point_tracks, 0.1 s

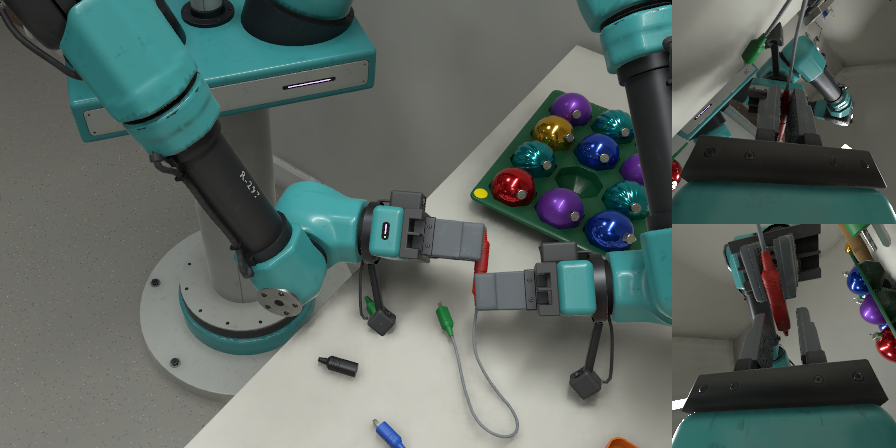R 148 20 739, 96 9 -28, 27 10 96, 28. L 161 72 729, -96 6 25, -26 -10 -96, 12. Camera 656, 1 -66 -75
0: (364.1, 230.7, 0.772)
1: (470.1, 239.9, 0.716)
2: (473.5, 243.1, 0.762)
10: (606.4, 286.2, 0.699)
11: (485.5, 290.7, 0.714)
12: (487.0, 290.9, 0.745)

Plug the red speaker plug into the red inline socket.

0: (361.4, 230.8, 0.772)
1: (467.2, 239.8, 0.716)
2: (470.8, 243.1, 0.762)
10: (606.3, 286.1, 0.699)
11: (485.6, 290.7, 0.717)
12: (486.7, 290.9, 0.742)
